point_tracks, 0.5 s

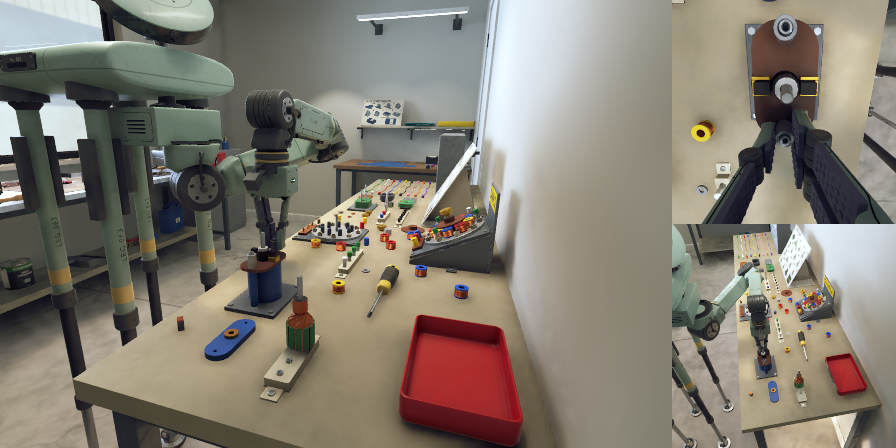R -122 31 725, -2 96 26, -95 -10 30, 14. Base. Camera 331, 1 -96 -26
0: (271.7, 178.3, 0.694)
1: (281.2, 239.9, 0.720)
2: (265.7, 237.9, 0.730)
base: (0.000, 0.000, 0.000)

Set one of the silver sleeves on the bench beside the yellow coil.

0: (271.3, 159.6, 0.685)
1: (280.1, 222.5, 0.711)
2: (266.3, 221.1, 0.720)
